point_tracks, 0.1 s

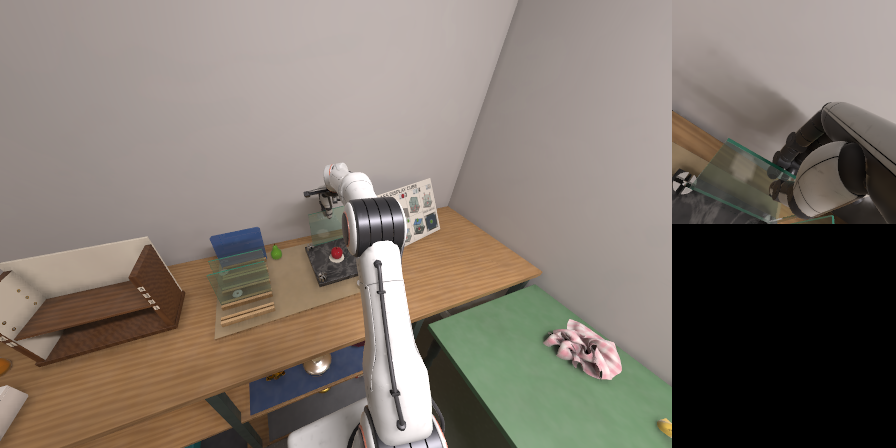R -36 -49 1037, 7 75 66, -28 -62 73, 0, tips 21 54 176, 34 74 178, 9 77 178, -14 61 79, -31 59 72. Base. Camera 791, 0 -81 -59
0: (324.6, 190.5, 0.958)
1: (327.8, 213.7, 1.030)
2: (326.7, 211.1, 1.044)
3: (0.021, 0.054, 0.176)
4: (0.034, 0.074, 0.178)
5: (0.009, 0.077, 0.178)
6: (-0.014, 0.061, 0.079)
7: (-0.031, 0.059, 0.072)
base: (0.000, 0.000, 0.000)

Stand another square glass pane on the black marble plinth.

0: (323.2, 190.9, 0.958)
1: (326.7, 214.0, 1.030)
2: (325.7, 211.4, 1.044)
3: (0.023, 0.074, 0.169)
4: (0.031, 0.063, 0.173)
5: (0.008, 0.068, 0.173)
7: (-0.030, 0.059, 0.072)
